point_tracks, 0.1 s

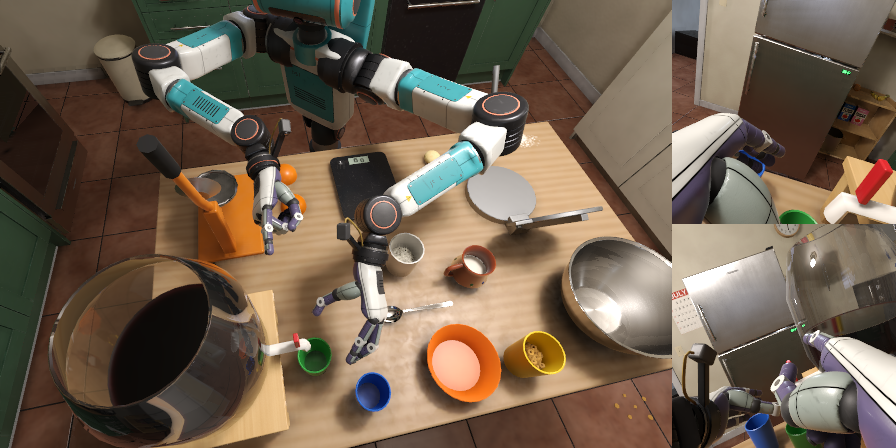R -57 9 631, 76 64 11, -42 61 -68, 0, tips 33 78 95, 26 140 92, 5 29 74, -9 26 71, -20 29 68. L -1 191 603, -68 70 23, -59 -70 40, 86, tips 15 3 122, 21 -98 121, 4 -99 123, -12 -99 120, -29 -97 101. Camera 1694, 3 -52 -86
0: (252.8, 185.2, 0.618)
1: (306.8, 224.5, 0.637)
2: (301.6, 231.3, 0.624)
3: (0.033, 0.078, 0.095)
4: (0.026, 0.140, 0.092)
5: (0.005, 0.029, 0.074)
6: (-0.009, 0.026, 0.071)
7: (-0.020, 0.029, 0.068)
10: (383.1, 287.1, 0.576)
11: (317.3, 308.0, 0.624)
12: (353.0, 357.9, 0.582)
13: (0.015, 0.003, 0.122)
14: (0.021, -0.098, 0.121)
15: (0.004, -0.099, 0.123)
16: (-0.012, -0.099, 0.120)
17: (-0.029, -0.097, 0.101)

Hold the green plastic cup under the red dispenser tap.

0: (252.9, 185.3, 0.618)
1: (306.9, 224.6, 0.637)
2: (301.7, 231.4, 0.624)
3: (0.033, 0.079, 0.095)
4: (0.026, 0.140, 0.093)
6: (-0.009, 0.027, 0.071)
7: (-0.018, 0.030, 0.069)
10: (379.1, 292.5, 0.588)
11: (315.4, 313.4, 0.635)
12: (349.1, 361.0, 0.594)
13: (0.015, 0.000, 0.122)
14: (0.021, -0.095, 0.121)
15: (0.004, -0.096, 0.123)
16: (-0.012, -0.096, 0.120)
17: (-0.028, -0.095, 0.102)
